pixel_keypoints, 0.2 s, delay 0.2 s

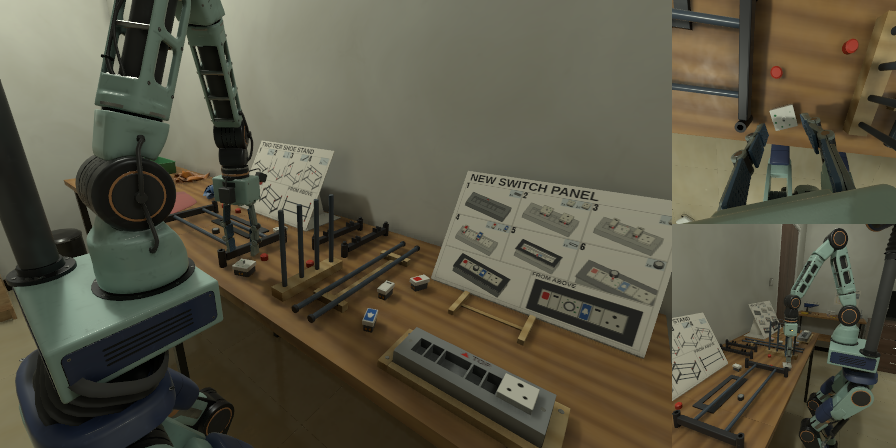R -244 56 851, -1 93 36, 95 13 -29, 59. Base. Camera 445, 1 -93 -36

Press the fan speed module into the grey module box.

R403486514395545514420553515 B500500500
